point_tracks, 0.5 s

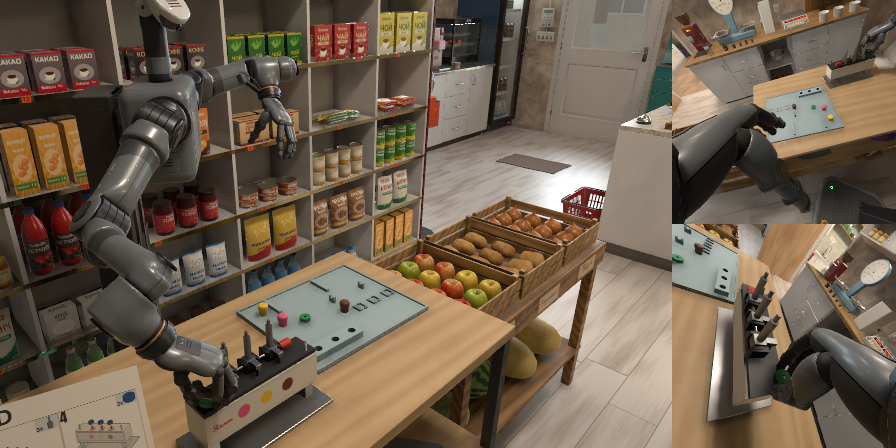R -216 290 891, 0 92 40, 99 -6 14, 20, tips 17 28 123, 25 65 124, 6 65 124, -13 41 64. L -194 -217 1503, -34 92 20, -80 -40 44, 96, tips 17 13 122, 29 -106 123, 6 -107 125, -18 -107 121. Base. Camera 1616, 0 -92 -40
0: (198.0, 337.0, 0.843)
1: (193.3, 397.9, 0.889)
2: (217.8, 395.3, 0.894)
3: (0.017, 0.028, 0.123)
4: (0.025, 0.065, 0.124)
5: (0.006, 0.065, 0.124)
6: (-0.013, 0.041, 0.064)
10: (279.6, 104.6, 1.478)
11: (250.9, 139.0, 1.528)
12: (281.7, 152.7, 1.477)
13: (0.017, 0.013, 0.122)
14: (0.029, -0.106, 0.123)
15: (0.006, -0.107, 0.125)
16: (-0.018, -0.107, 0.121)
base: (0.000, 0.000, 0.000)

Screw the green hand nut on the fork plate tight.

0: (198.5, 337.2, 0.843)
1: (202.2, 393.2, 0.899)
2: (210.4, 400.3, 0.884)
3: (0.019, 0.050, 0.116)
4: (0.024, 0.056, 0.121)
5: (0.006, 0.055, 0.120)
6: (-0.013, 0.041, 0.059)
10: (279.9, 104.7, 1.478)
11: (251.2, 139.1, 1.529)
12: (282.0, 152.8, 1.477)
